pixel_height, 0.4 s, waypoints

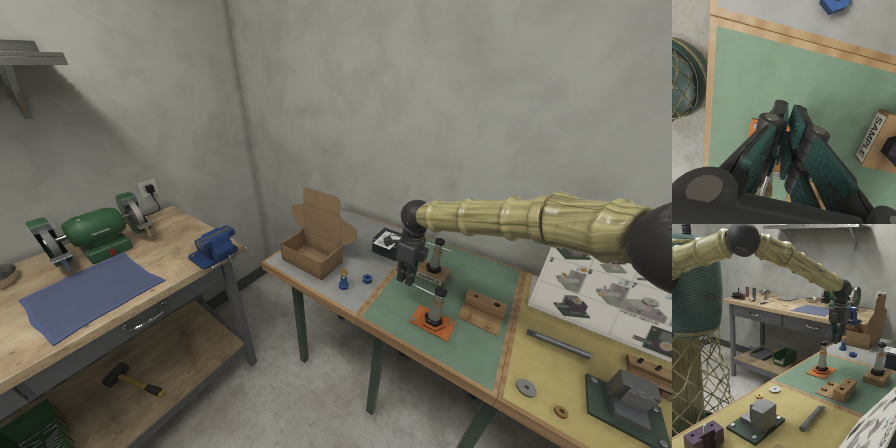R 226 595 645, 0 100 0, 64 0 77, 5. Camera 723, 0 52 85, 100 0 0

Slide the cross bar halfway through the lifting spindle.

R407278129500500500495
